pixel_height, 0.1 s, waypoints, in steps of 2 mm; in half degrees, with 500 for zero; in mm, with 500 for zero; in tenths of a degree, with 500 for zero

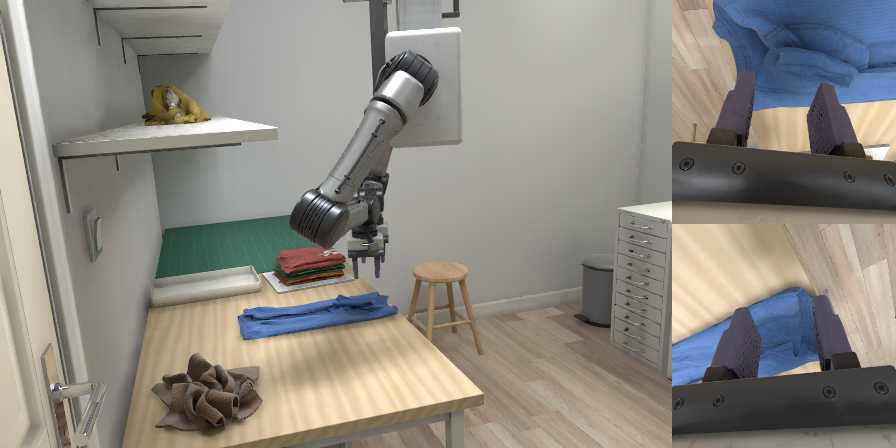R 82 461 1581, -1 100 0, 100 1 -10, 45. L 55 460 1437, 0 100 0, -100 0 2, 46. Base. Camera 576, -1 22 98, 100 6 0

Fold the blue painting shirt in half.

R373257056500497500500 L373271056500506500500 B500500500
